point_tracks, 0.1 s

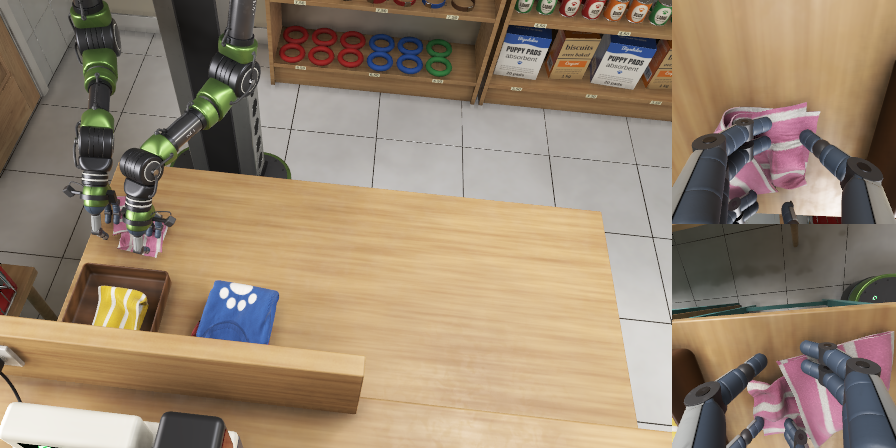R -586 7 1577, -4 66 75, 10 -74 66, 36, tips 0 -27 146, 12 26 147, -12 26 146. L -474 41 1562, -6 51 86, -22 83 -51, 30, tips 0 26 145, 12 -21 146, -12 -21 146. Base. Camera 1356, 4 -56 -83
0: (95.6, 193.1, 1.487)
1: (103.5, 233.8, 1.559)
2: (110.9, 217.7, 1.595)
3: (0.000, -0.027, 0.146)
4: (0.012, 0.026, 0.147)
5: (-0.012, 0.026, 0.146)
10: (138.7, 214.7, 1.459)
11: (145.1, 247.6, 1.549)
12: (152.5, 231.1, 1.575)
13: (0.000, 0.026, 0.145)
14: (0.012, -0.021, 0.146)
15: (-0.012, -0.021, 0.146)
base: (0.000, 0.000, 0.000)

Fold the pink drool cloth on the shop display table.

0: (95.9, 193.5, 1.489)
1: (103.5, 234.3, 1.560)
2: (111.0, 218.1, 1.597)
4: (0.012, 0.025, 0.146)
10: (139.5, 214.3, 1.462)
11: (145.1, 248.4, 1.550)
12: (153.2, 230.6, 1.578)
13: (0.000, 0.028, 0.146)
14: (0.012, -0.022, 0.147)
15: (-0.012, -0.024, 0.146)
